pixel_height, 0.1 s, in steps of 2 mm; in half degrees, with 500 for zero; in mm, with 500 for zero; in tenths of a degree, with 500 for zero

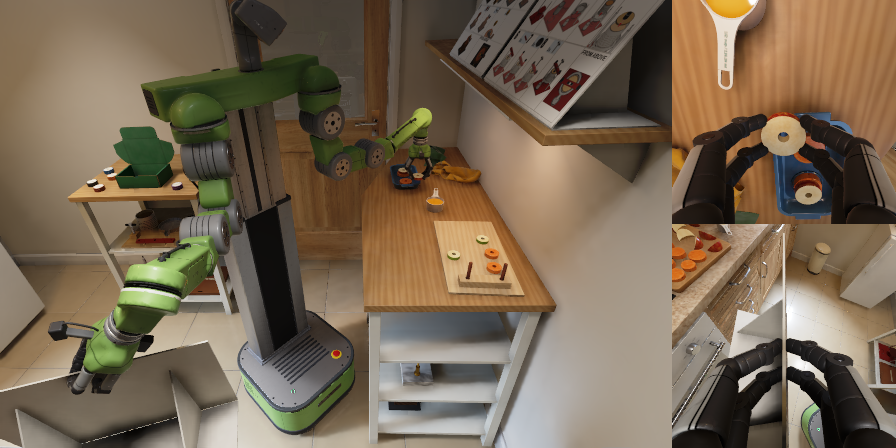R -458 538 371, -69 72 -5, -28 -20 94, 0, tips 19 -6 145, 18 8 145, -18 8 145, -18 -6 146. L 330 722 1466, 0 100 -1, -99 1 11, 34, tips 19 24 146, 18 -26 146, -18 -25 146, -18 25 146. Base. Camera 1662, -3 55 83, 100 5 0

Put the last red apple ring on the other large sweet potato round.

R086376562500500500500t500514493i499477487m499477487r499517491 L410170469501500500485t499492498i500511497m500511497r500489497 B500500500
